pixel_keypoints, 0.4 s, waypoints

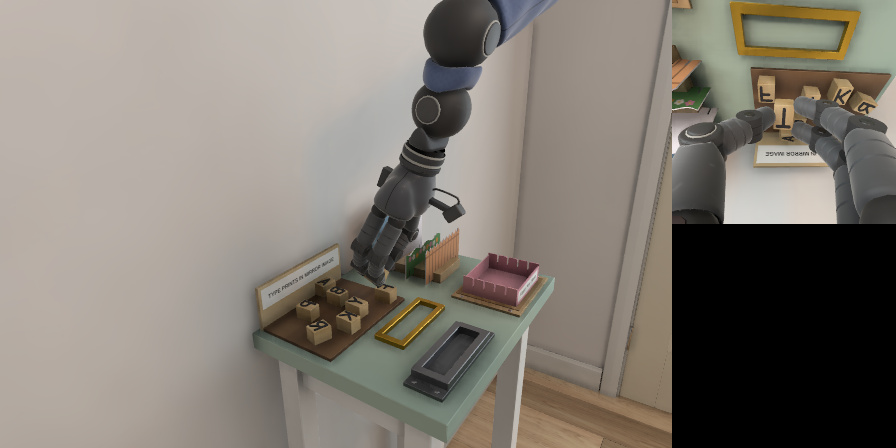R 70 66 754, -26 83 50, -61 25 -75, 18, tips 0 -21 176, 15 19 178, -15 19 178. Camera 409, -5 -93 -36

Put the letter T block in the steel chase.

R610496375577591383569600394t500506498i500494498m500494498
